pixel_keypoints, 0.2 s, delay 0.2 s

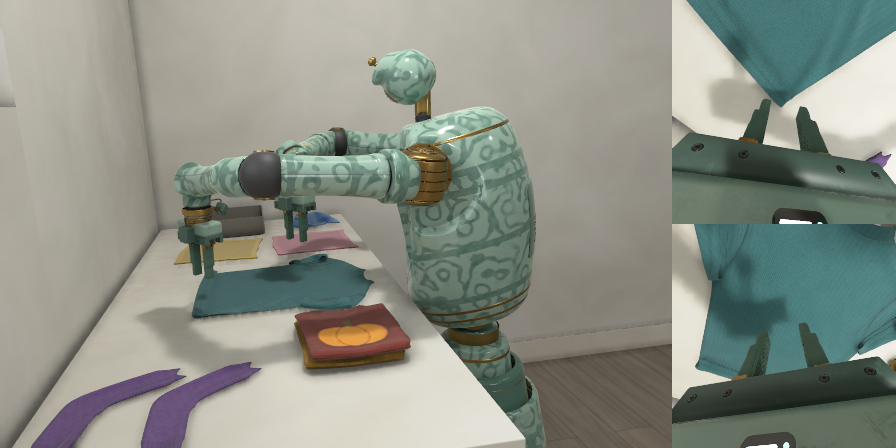R -105 32 1539, 4 97 24, 75 13 -65, 39. L -308 110 1333, 3 97 22, 75 12 -65, 35. Base. Camera 1282, -6 -97 -22

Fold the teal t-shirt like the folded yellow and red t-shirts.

R470457454466524457480529450 L363500501373579497363572502 B500500500
